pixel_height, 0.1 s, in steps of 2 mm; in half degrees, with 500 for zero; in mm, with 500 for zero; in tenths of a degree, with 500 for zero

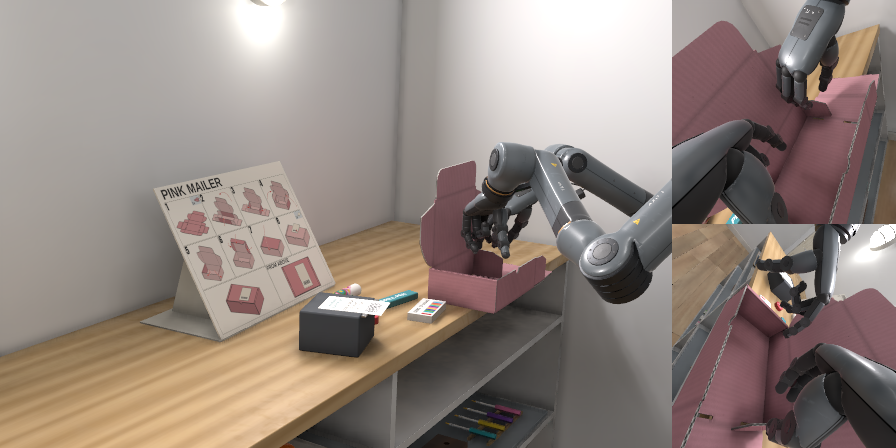R 383 456 1898, -25 94 21, -82 -9 -56, 30, tips 17 24 123, 26 70 124, 6 70 124, -15 70 121. L 326 441 1744, 4 100 -3, 38 -5 -92, 84, tips 10 29 113, 29 -102 123, 6 -41 65, -13 -49 116. Base. Camera 1406, 0 22 98, 100 -2 0

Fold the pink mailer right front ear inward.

R523233480492514498501t500499500i500500500m500500500r500500500 L488243486500525497500t500500501i500500500m500499500r500500501 B500500500
